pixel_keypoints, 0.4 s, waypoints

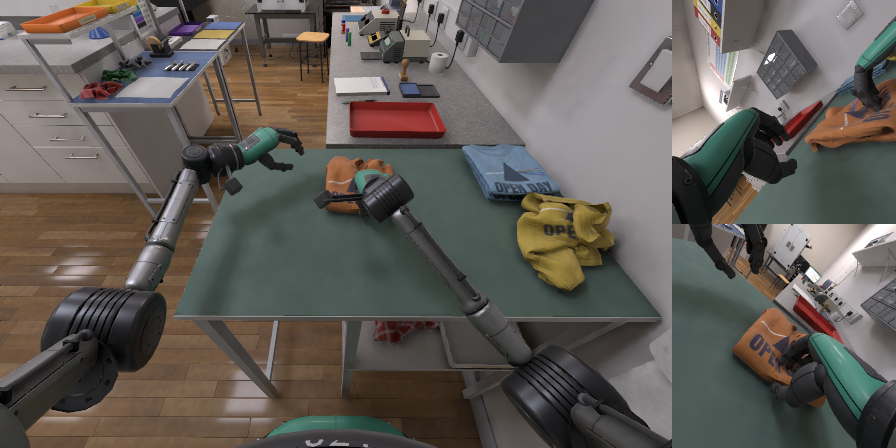R 61 -47 643, 0 44 90, -4 -90 44, 30, tips 15 24 124, 21 69 125, 4 70 125, -13 69 122, -27 72 109. L -106 -164 677, 56 15 82, -56 79 24, 30, tips 15 -24 124, 21 -69 125, 4 -70 125, -12 -70 121, -27 -72 109. Base. Head 0 45. Camera 1370, 0 -67 -75

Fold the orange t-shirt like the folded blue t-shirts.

R530426502524474517524461495t502524493i500486497m500492499r500493500l500493500 L419372500453411498461390502t499500500i500500500m500499500r500500500l500500500 B500500500 E500500
